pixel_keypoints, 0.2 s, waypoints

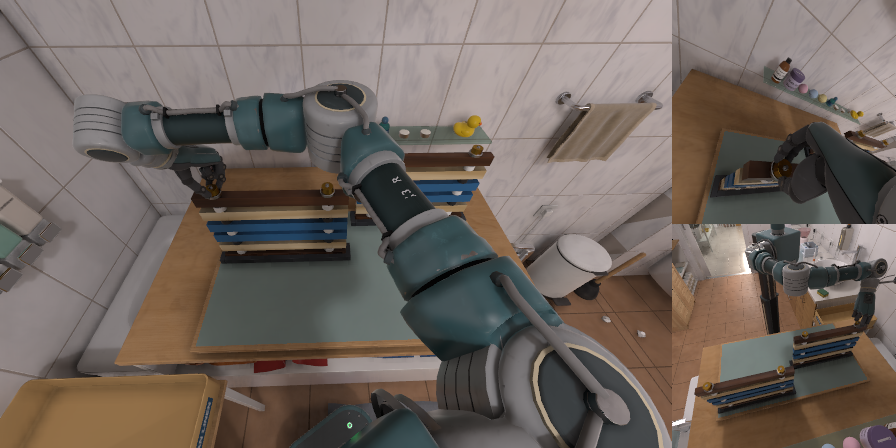R -285 -81 567, 0 64 77, 42 -70 58, 15, tips 4 32 123, 24 57 124, 5 66 125, -10 42 57, -22 41 51. Base. Head -32 50. Camera 1525, 0 -65 -76

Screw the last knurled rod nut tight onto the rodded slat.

R349370499366452495379434504t500499500i499502500m499502500r500499501l500500501 B500500500
